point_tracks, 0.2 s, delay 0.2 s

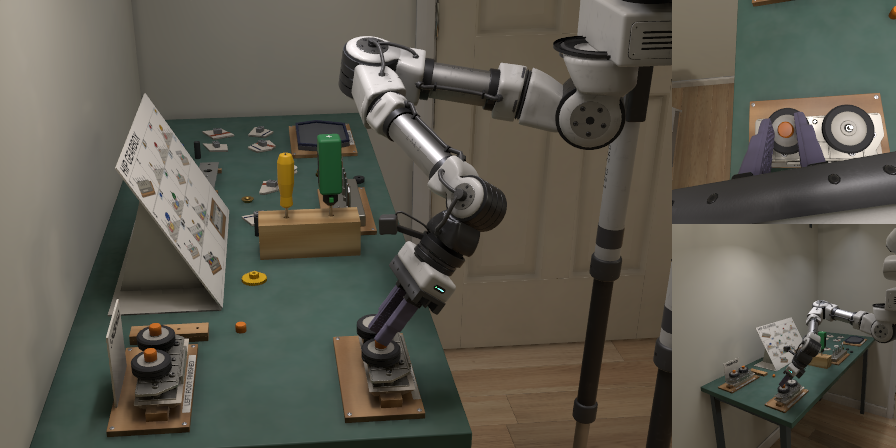R 65 150 1321, -57 80 20, -23 -39 89, 24. Base. Camera 781, -1 -91 -41
0: (430.9, 262.2, 1.297)
1: (385.1, 336.9, 1.302)
2: (376.5, 321.6, 1.341)
base: (0.000, 0.000, 0.000)

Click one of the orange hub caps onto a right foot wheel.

0: (429.6, 256.5, 1.292)
1: (381.4, 327.4, 1.307)
2: (377.3, 320.2, 1.326)
